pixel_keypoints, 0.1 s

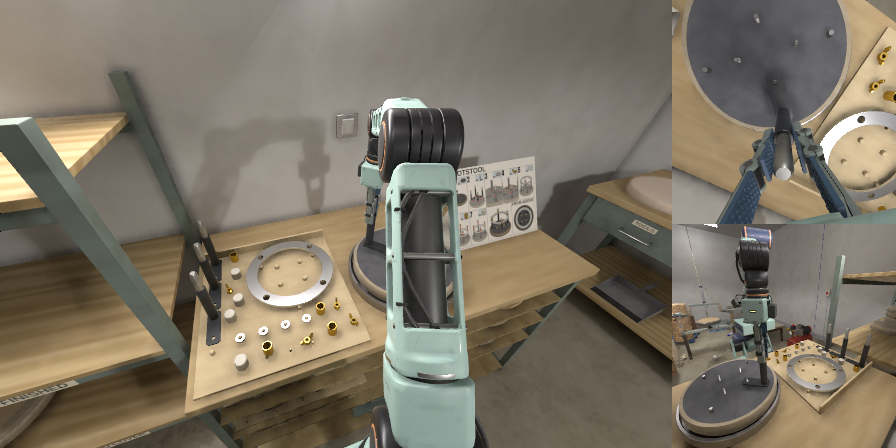R 112 -30 820, -1 78 62, -44 55 -71, 25. Base. Camera 680, 0 -79 -61

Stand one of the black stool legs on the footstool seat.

R538436503536484493533489513 B500500500
